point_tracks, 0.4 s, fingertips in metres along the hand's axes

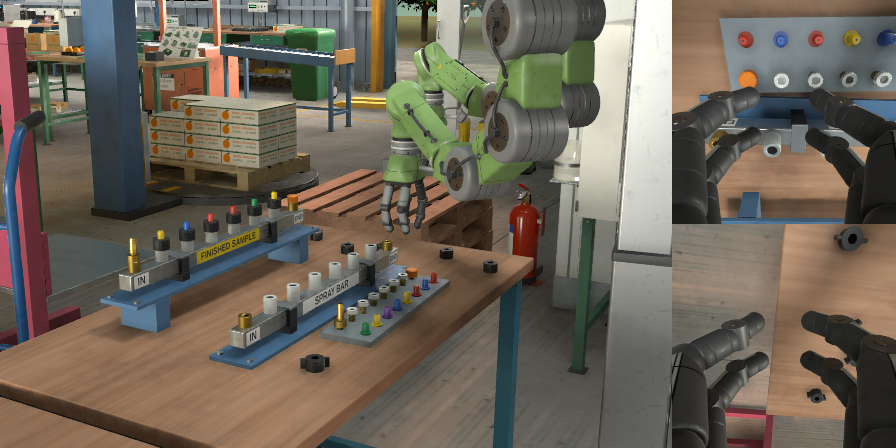R 232 -146 2253, 0 97 25, -37 23 -90, 28, tips 18 -22 147, 18 21 147, -18 21 147, -18 -21 147. L 142 0 1906, 0 97 24, -49 21 -84, 38, tips 18 27 147, 18 -27 146, -18 -27 146, -18 27 146. Base. Camera 633, 0 -97 -26
0: (429.9, 115.4, 2.223)
1: (431.4, 162.2, 2.274)
2: (426.0, 165.5, 2.232)
3 thumb: (0.018, -0.022, 0.147)
4 index: (0.018, 0.021, 0.147)
5 middle: (-0.018, 0.021, 0.147)
6 ring: (-0.018, -0.021, 0.147)
10: (403.9, 166.4, 1.877)
11: (396.9, 225.9, 1.882)
12: (408.8, 220.1, 1.931)
13 thumb: (0.018, 0.027, 0.147)
14 index: (0.018, -0.027, 0.146)
15 middle: (-0.018, -0.027, 0.146)
16 ring: (-0.018, 0.027, 0.146)
base: (0.000, 0.000, 0.000)

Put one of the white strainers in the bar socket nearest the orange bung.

0: (430.9, 114.0, 2.216)
1: (432.3, 160.9, 2.268)
2: (426.8, 164.4, 2.225)
10: (405.0, 166.1, 1.870)
11: (397.8, 225.8, 1.876)
12: (409.7, 219.8, 1.924)
base: (0.018, -0.023, 0.028)
